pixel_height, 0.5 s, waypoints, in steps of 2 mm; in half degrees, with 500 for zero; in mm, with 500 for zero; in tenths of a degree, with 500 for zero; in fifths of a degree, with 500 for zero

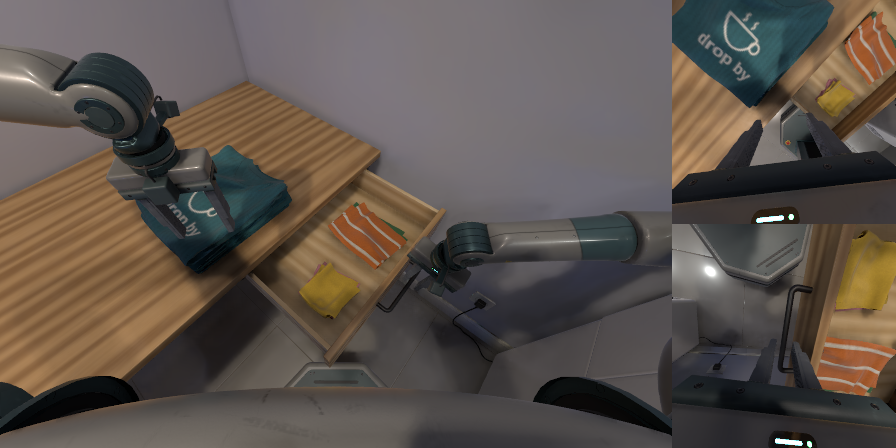R 211 682 285, -15 98 12, -75 -19 64, 28. L -252 421 286, 0 100 0, 99 0 17, 81. Base. Head 0 55. Camera 1425, 0 82 57, 100 0 0

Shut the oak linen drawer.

R408283355 B500500500 E501499
